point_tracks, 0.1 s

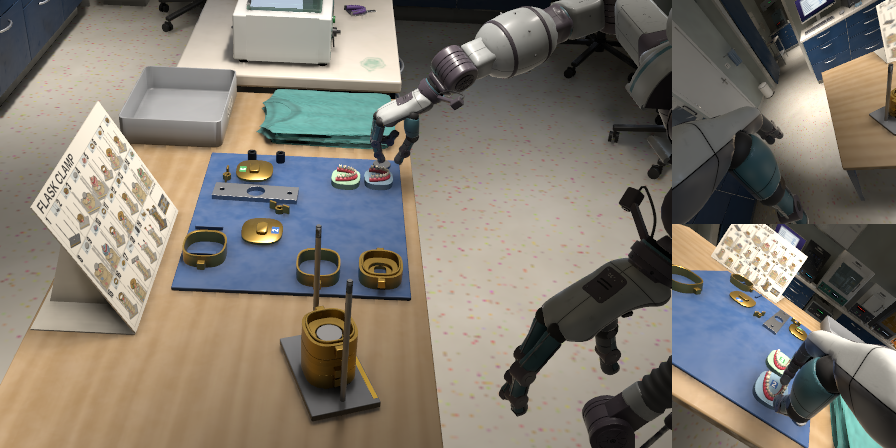R 127 -160 1993, -11 83 54, -99 -8 -8, 8, tips 22 37 153, 24 78 154, 9 55 92. L 274 185 1021, -5 84 54, 91 -18 36, 119, tips 22 14 152, 30 -130 154, 6 -130 154. Base. Camera 1019, 4 -84 -54
0: (396.7, 109.0, 1.929)
1: (394.9, 155.7, 1.995)
2: (383.0, 154.7, 1.992)
3: (0.022, 0.037, 0.153)
4: (0.024, 0.078, 0.154)
5: (0.009, 0.055, 0.092)
10: (582.7, 297.5, 0.955)
11: (608.0, 362.2, 1.046)
12: (513.9, 390.9, 0.995)
13: (0.022, 0.014, 0.152)
14: (0.030, -0.130, 0.154)
15: (0.006, -0.130, 0.154)
base: (0.000, 0.000, 0.000)

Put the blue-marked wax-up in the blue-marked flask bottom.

0: (395.8, 116.9, 1.937)
1: (394.1, 163.1, 2.003)
2: (382.1, 162.1, 2.000)
5: (0.009, 0.055, 0.093)
10: (582.5, 297.5, 0.956)
11: (607.8, 362.1, 1.046)
12: (513.7, 390.9, 0.995)
